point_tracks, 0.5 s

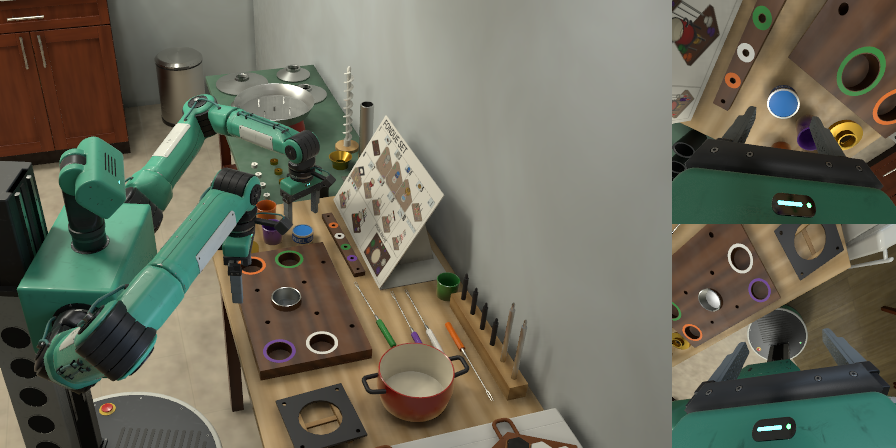R -187 106 1579, -2 81 58, -4 58 -81, 110. L -92 -27 2140, -3 81 58, -73 38 -56, 80. Base. Camera 1309, 2 -81 -58
0: (237.7, 227.7, 1.509)
1: (245.2, 256.4, 1.632)
2: (236.3, 297.9, 1.526)
10: (300.8, 175.5, 2.070)
11: (286.5, 220.2, 2.112)
12: (314.7, 206.4, 2.168)
base: (0.000, 0.000, 0.000)

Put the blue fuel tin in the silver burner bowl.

0: (237.6, 227.7, 1.509)
1: (245.2, 256.4, 1.632)
2: (236.3, 298.0, 1.526)
10: (301.0, 179.7, 2.076)
11: (286.7, 224.2, 2.117)
12: (314.8, 210.3, 2.173)
